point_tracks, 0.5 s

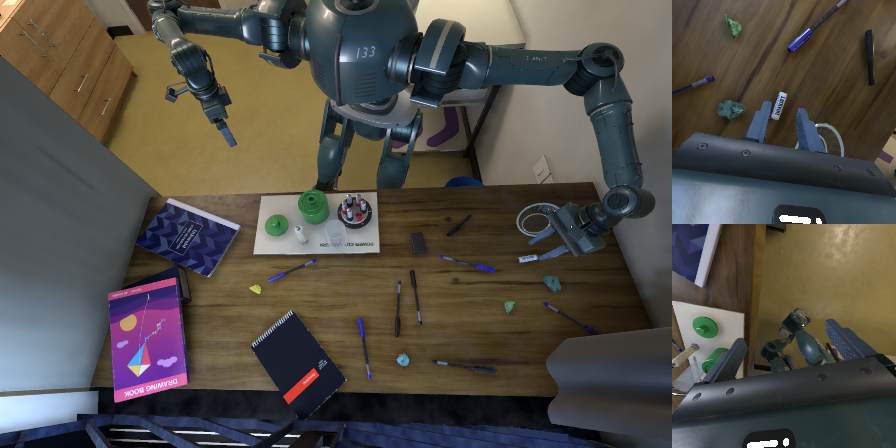R -309 -273 874, 9 44 89, -39 -81 44, 110. L 517 63 782, -31 50 81, -30 -86 42, 35. Base. Camera 839, -9 -43 -90
0: (206.2, 91.7, 0.766)
1: (231.4, 142.4, 0.845)
2: (220.5, 111.7, 0.902)
10: (584.6, 223.9, 0.685)
11: (532.9, 238.2, 0.794)
12: (545.3, 257.4, 0.771)
base: (0.000, 0.000, 0.000)

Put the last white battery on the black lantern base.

0: (206.1, 91.9, 0.766)
1: (231.4, 142.6, 0.845)
2: (220.4, 111.8, 0.902)
10: (587.6, 233.3, 0.713)
11: (534.6, 243.6, 0.819)
12: (544.0, 263.1, 0.795)
